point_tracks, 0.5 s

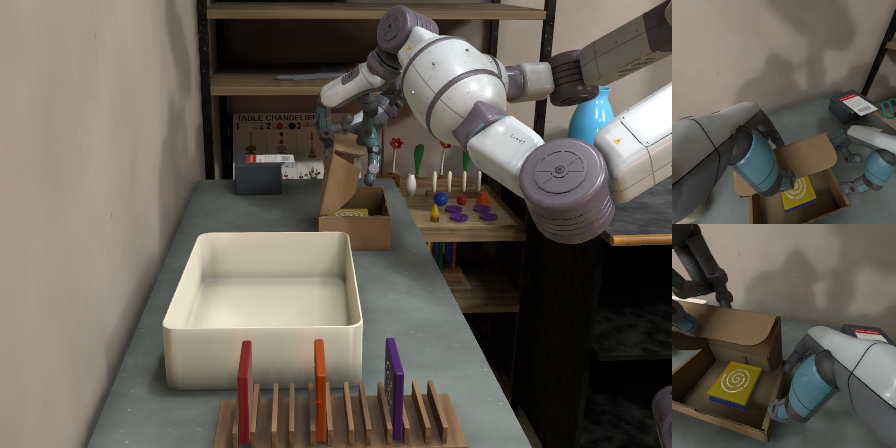R 32 -101 1628, -1 99 -17, -100 0 2, 36, tips 23 19 154, 21 97 155, 9 54 93. L 21 -168 1476, 5 76 64, 100 -7 0, 25, tips 21 -30 152, 22 -95 154, 9 -54 93. Base. Camera 504, 1 -95 -32
0: (349.9, 123.0, 1.649)
1: (362.7, 176.5, 1.628)
2: (336.7, 176.4, 1.629)
3: (0.023, 0.019, 0.154)
4: (0.021, 0.097, 0.155)
5: (0.009, 0.054, 0.093)
10: (342.9, 83.3, 1.399)
11: (357.1, 136.6, 1.476)
12: (334.4, 138.2, 1.476)
13: (0.021, -0.030, 0.152)
14: (0.022, -0.095, 0.154)
15: (0.009, -0.054, 0.093)
base: (0.000, 0.000, 0.000)

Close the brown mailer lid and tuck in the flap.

0: (350.4, 127.3, 1.648)
1: (363.6, 181.0, 1.627)
2: (335.9, 180.7, 1.628)
3: (0.021, 0.016, 0.154)
4: (0.021, 0.098, 0.155)
10: (376.7, 113.4, 1.418)
11: (371.7, 166.4, 1.497)
12: (348.9, 160.9, 1.492)
13: (0.021, -0.026, 0.153)
14: (0.022, -0.093, 0.154)
